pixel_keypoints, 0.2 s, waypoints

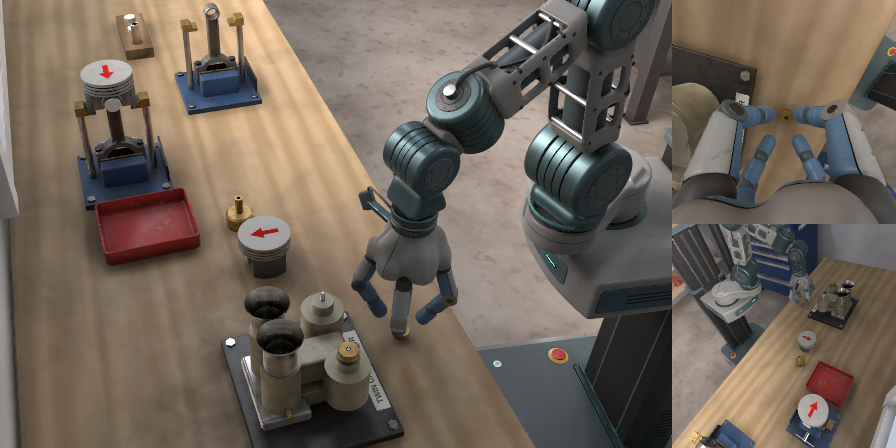R 92 121 1118, -4 76 65, 98 15 -12, 39, tips 0 -29 157, 29 0 157, 0 29 157, -29 0 157. Camera 875, 3 -76 -65

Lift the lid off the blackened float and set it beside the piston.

R543475438513574443561585442t500499500i501500500m500501500r499500500
